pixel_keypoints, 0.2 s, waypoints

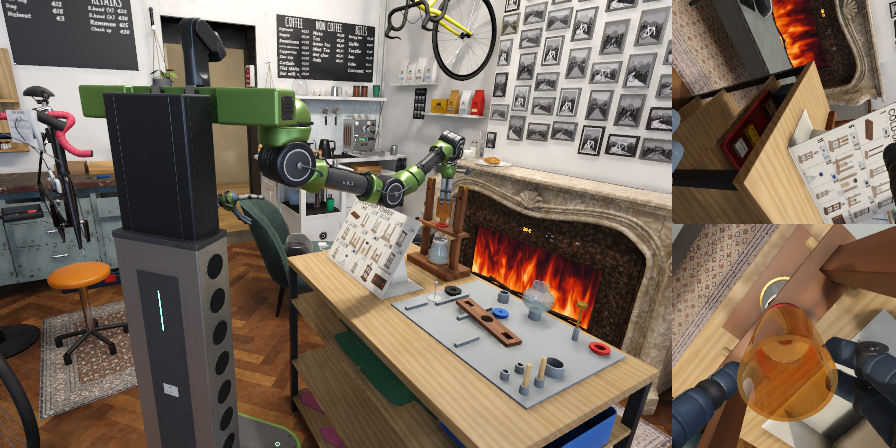R 429 -100 1513, -2 95 30, -28 28 -92, 50, tips 0 -33 145, 12 34 147, -12 33 147. L -362 -63 1709, 86 31 42, 50 -70 -51, 126, tips 0 75 145, 12 -74 147, -12 -74 147. Base. Camera 657, 2 -95 -31

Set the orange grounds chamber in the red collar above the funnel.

R610420502607462497607467506t500515497i500488498m500487498 L392464500425459500412495500 B500500500
